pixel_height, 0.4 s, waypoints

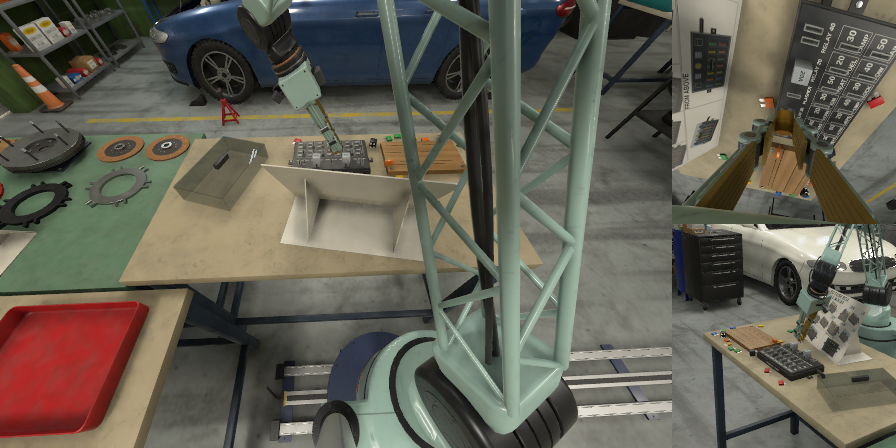R -7 444 650, 44 90 2, -13 5 99, 28. Camera 583, 0 82 58, 100 0 0

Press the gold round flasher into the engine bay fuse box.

R327143125505505467492
